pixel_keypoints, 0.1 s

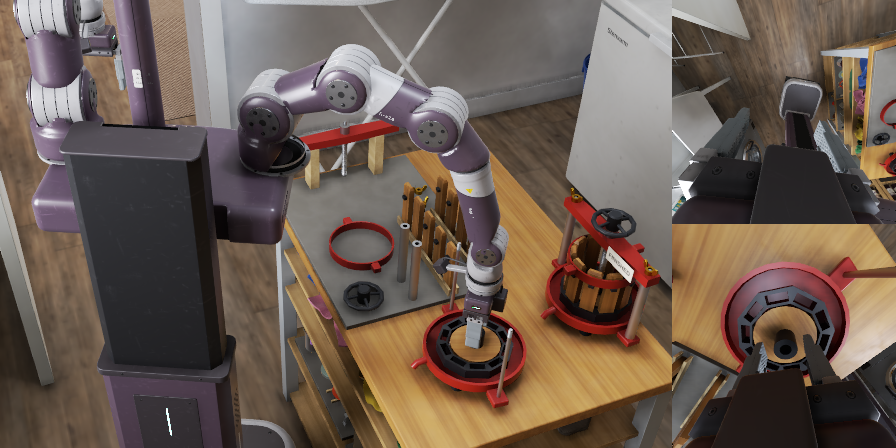R 277 209 1814, 0 77 64, -35 60 -72, 53. L -503 -303 1951, -1 77 64, 100 6 -6, 94. Base. Camera 1408, 1 -77 -64

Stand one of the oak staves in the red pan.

R648560494647609494635645495 L254210500290288500238284500 B500500500
